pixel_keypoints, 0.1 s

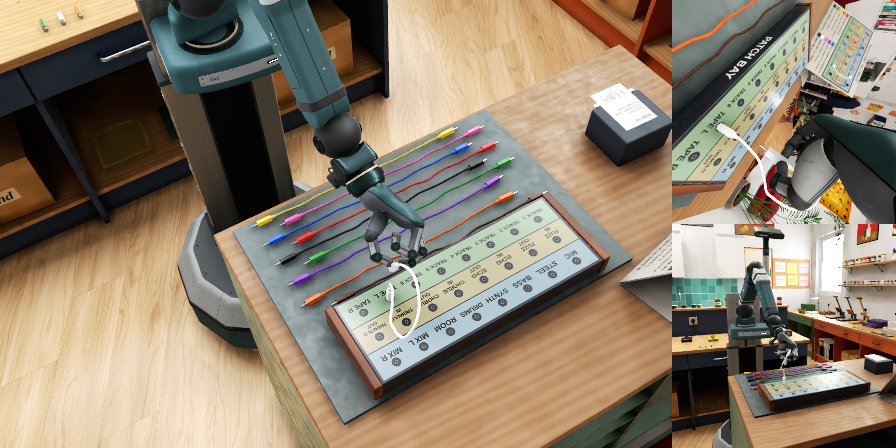R 94 75 1134, -10 99 -5, 99 10 8, 0, tips 19 37 106, 19 59 108, 6 45 63. Base. Camera 1147, -7 -58 -81

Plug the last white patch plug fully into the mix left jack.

R587507483576618481588619481t501509495i501491495m500500500 B500500500
